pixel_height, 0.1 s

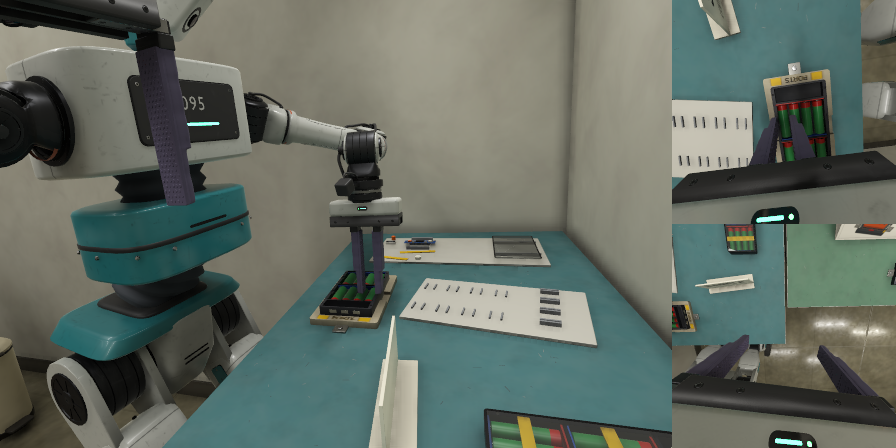R -166 31 247, 0 100 0, -46 0 -89, 128. L 37 286 671, -3 99 -10, -95 0 31, 22. Base. Camera 329, -2 23 97, 99 10 0

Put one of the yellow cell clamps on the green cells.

L369283046500500500510 B500500500
